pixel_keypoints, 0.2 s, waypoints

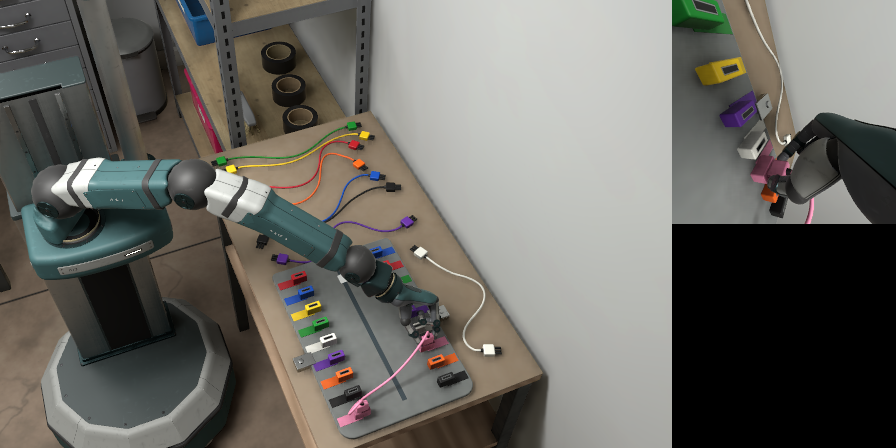R 191 237 1616, 23 94 27, 93 -30 22, 9, tips 12 30 123, 15 64 125, 7 44 62. Base. Camera 1434, 0 -65 -76

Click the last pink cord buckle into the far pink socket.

R578594505584672506593668505t506531487i506469486m500500500 B500500500
